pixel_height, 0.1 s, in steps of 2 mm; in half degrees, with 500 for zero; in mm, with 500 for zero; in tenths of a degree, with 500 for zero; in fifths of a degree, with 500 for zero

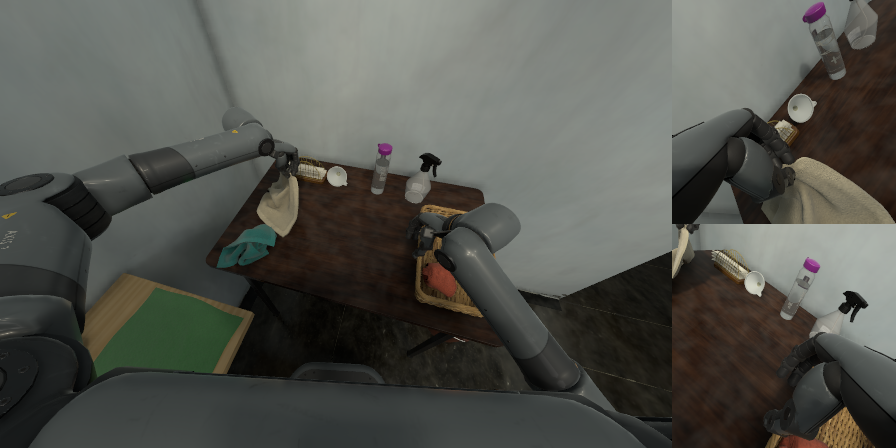R 208 503 316, -20 98 -7, 5 8 100, 43, tips 17 17 124, 26 76 125, 6 76 125, -15 76 121. L -154 484 575, -2 100 -5, -57 -5 -82, 2, tips 17 -40 121, 25 -58 123, 6 -59 124, -13 -56 121. Base. Head 3 53. Camera 1357, 0 80 60, 100 0 0

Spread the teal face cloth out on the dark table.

R407240426501497504499t500500500i500501500m500501500r500501500 L283162462502502499498t501495498i500504499m500501500r500500500
